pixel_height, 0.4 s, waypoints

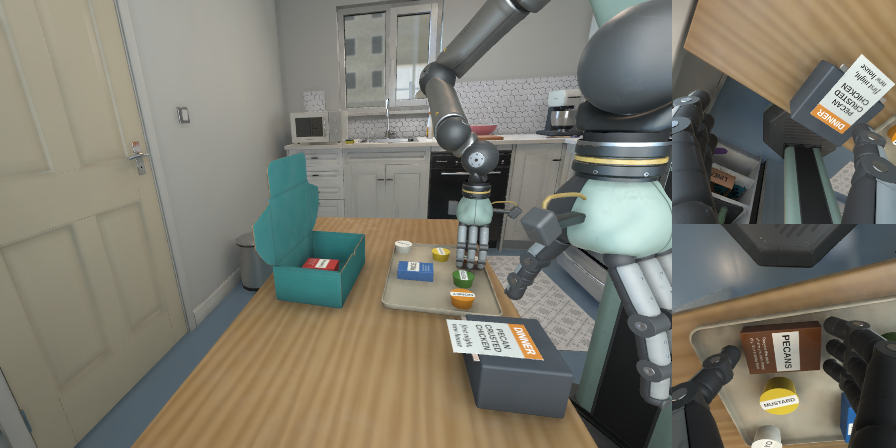R 313 331 717, 0 100 1, -34 0 -94, 82, tips 0 -52 145, 23 44 146, 0 48 147, -23 46 147. L 232 202 267, 0 100 0, -33 0 95, 126, tips 0 76 145, 23 -74 147, 0 -74 147, -23 -74 147. Base. Camera 359, -1 32 95, 100 4 0

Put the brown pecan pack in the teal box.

R468255025500500500488t500506500i500497500m500493500r500492500 L578322158 B500500500
